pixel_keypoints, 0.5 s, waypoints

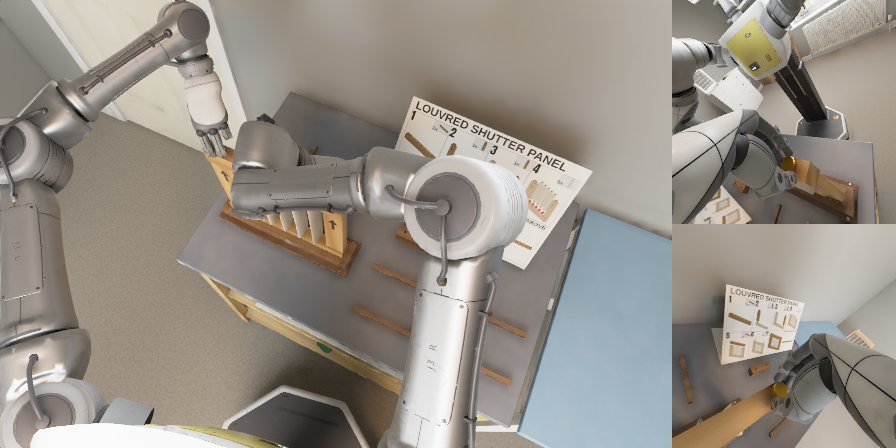R -4 -56 881, 2 42 91, 99 -13 4, 20, tips 15 30 134, 26 66 136, 7 67 136, -11 47 60. L -252 -169 938, 2 42 91, -30 -86 40, 20, tips 16 -33 134, 25 -70 136, 6 -68 136, -11 -46 60. Base. Camera 1100, -2 -42 -91

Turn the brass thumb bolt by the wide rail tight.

R494403481486466476507440491t499495500i499510499m500508500r500497509 L360315483368363484387383486t499506500i500494499m501491499r500503509 B500500500
